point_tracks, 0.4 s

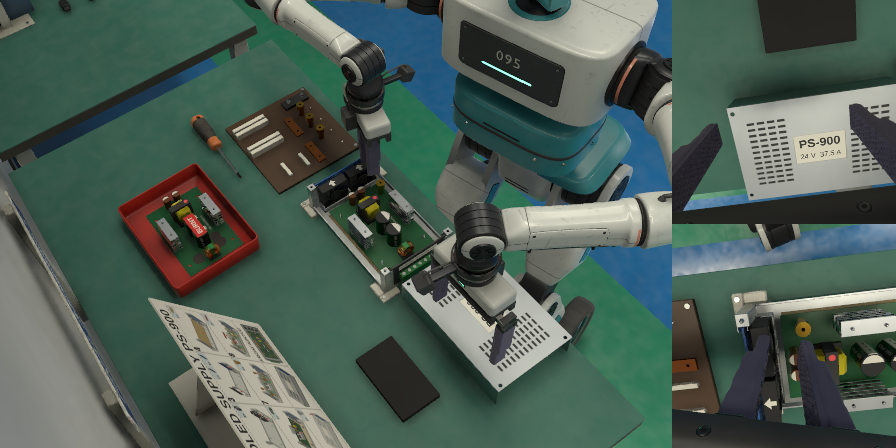R 67 -123 1518, 8 58 81, 33 75 -57, 29. L 209 158 1220, 8 57 81, -57 -64 51, 128. Base. Camera 1267, -8 -58 -81
0: (366.1, 118.8, 1.420)
1: (364.6, 152.2, 1.532)
2: (373.4, 169.6, 1.504)
10: (471.7, 284.0, 1.122)
11: (437.3, 290.4, 1.257)
12: (498.4, 356.8, 1.182)
base: (0.000, 0.000, 0.000)

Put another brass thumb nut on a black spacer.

0: (348.3, 107.0, 1.439)
1: (341.1, 146.2, 1.544)
2: (363.6, 152.3, 1.530)
10: (471.5, 283.6, 1.122)
11: (437.1, 290.1, 1.257)
12: (498.3, 356.4, 1.182)
